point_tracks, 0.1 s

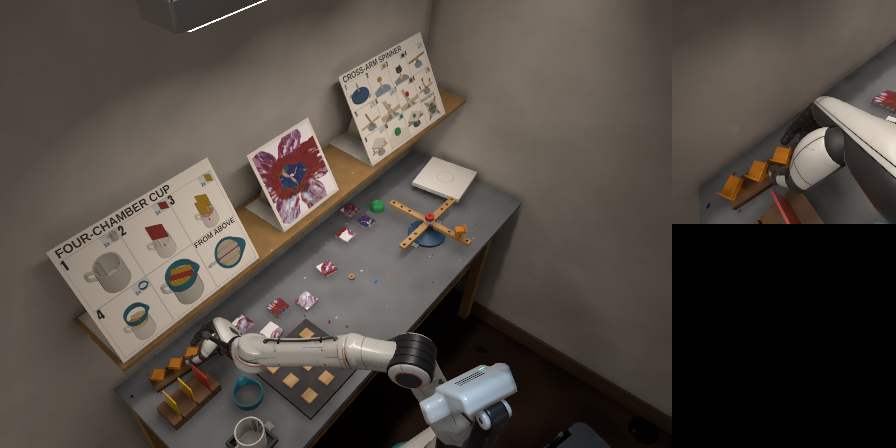R -416 369 1538, -75 52 40, 1 -60 80, 26, tips 21 33 177, 22 100 178, 9 62 105, -14 57 93, -30 55 84. Base. Camera 2202, 0 -71 -70
0: (219.6, 331.3, 1.490)
1: (190.4, 355.9, 1.520)
2: (194.0, 343.3, 1.557)
3: (0.021, 0.033, 0.177)
4: (0.022, 0.100, 0.178)
5: (0.009, 0.062, 0.105)
6: (-0.014, 0.057, 0.093)
7: (-0.030, 0.055, 0.084)
base: (0.000, 0.000, 0.000)

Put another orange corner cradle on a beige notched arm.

0: (219.8, 332.5, 1.493)
1: (190.6, 356.9, 1.522)
2: (194.1, 344.4, 1.559)
4: (0.022, 0.099, 0.178)
7: (-0.030, 0.056, 0.084)
